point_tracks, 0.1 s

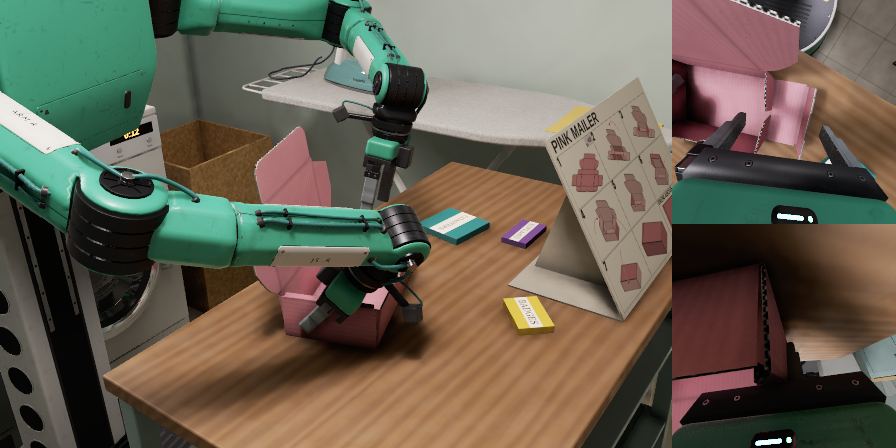R -38 145 1070, -59 61 53, -31 43 -84, 8. L 70 -38 1255, -18 92 34, 32 -27 91, 109. Base. Camera 633, -5 -90 -44
0: (358.3, 274.2, 1.006)
1: (313.1, 314.1, 1.082)
2: (306.6, 324.5, 1.058)
10: (388.1, 136.3, 1.214)
11: (383.4, 193.0, 1.313)
12: (364.1, 211.0, 1.196)
base: (0.000, 0.000, 0.000)

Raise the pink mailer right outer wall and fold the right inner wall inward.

0: (359.9, 283.2, 1.011)
1: (311.5, 321.8, 1.083)
2: (306.9, 329.1, 1.066)
10: (386.3, 149.6, 1.234)
11: (386.9, 205.5, 1.331)
12: (368.1, 224.6, 1.214)
